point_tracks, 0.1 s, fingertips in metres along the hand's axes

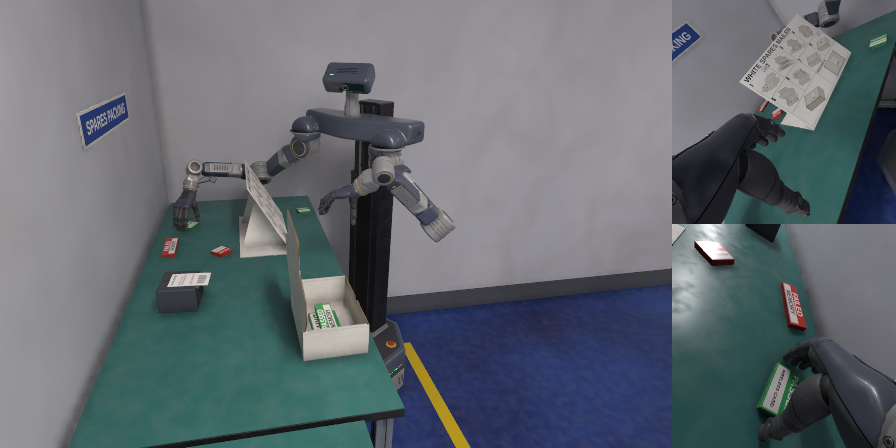R -612 -3 1884, 6 93 36, -25 36 -90, 92, tips 15 -7 124, 21 100 125, 4 100 125, -12 101 122, -28 97 106. L 11 -28 1487, -20 87 45, 87 37 -33, 91, tips 15 6 125, 21 -100 125, 4 -100 125, -13 -101 121, -28 -99 105. Base. Camera 1552, 1 -93 -38
0: (185.2, 195.1, 1.842)
1: (197.4, 217.6, 1.935)
2: (182.9, 227.1, 1.834)
3 thumb: (0.015, -0.007, 0.124)
4 index: (0.021, 0.100, 0.125)
5 middle: (0.004, 0.100, 0.125)
6 ring: (-0.012, 0.101, 0.122)
7 little: (-0.028, 0.097, 0.106)
10: (345.8, 182.0, 1.433)
11: (353.0, 220.9, 1.469)
12: (324.0, 208.8, 1.506)
13 thumb: (0.015, 0.006, 0.125)
14 index: (0.021, -0.100, 0.125)
15 middle: (0.004, -0.100, 0.125)
16 ring: (-0.013, -0.101, 0.121)
17 little: (-0.028, -0.099, 0.105)
base: (0.000, 0.000, 0.000)

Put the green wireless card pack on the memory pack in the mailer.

0: (185.4, 196.0, 1.843)
1: (197.4, 218.4, 1.936)
2: (183.0, 228.0, 1.835)
6 ring: (-0.013, 0.101, 0.122)
7 little: (-0.028, 0.100, 0.105)
10: (345.8, 182.0, 1.433)
11: (353.0, 220.8, 1.469)
12: (324.0, 208.7, 1.506)
14 index: (0.021, -0.101, 0.125)
15 middle: (0.004, -0.101, 0.125)
17 little: (-0.028, -0.100, 0.105)
